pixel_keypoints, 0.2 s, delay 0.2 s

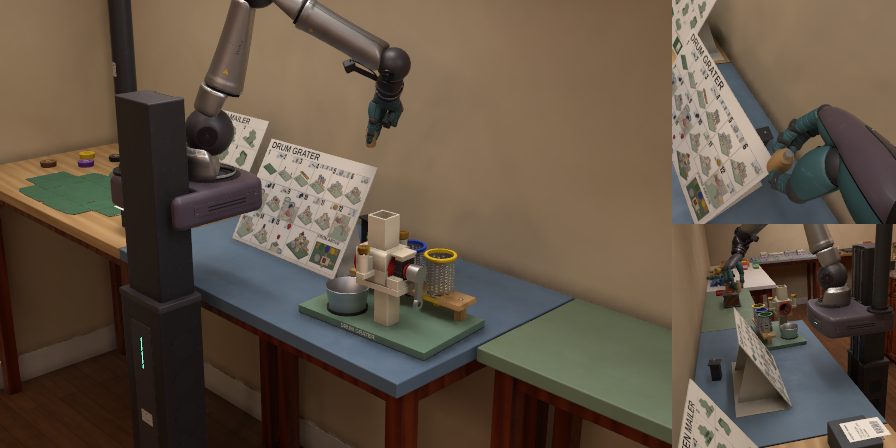R 86 -215 2255, -25 90 37, 20 -33 93, 18, tips 15 30 124, 24 62 126, 6 64 125, -10 43 56, -22 42 51. Base. Camera 1759, 0 -95 -32

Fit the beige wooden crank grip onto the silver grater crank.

R558313446543386453546384446t502517495i498490497m500492497r500500500l500500500 B500500500
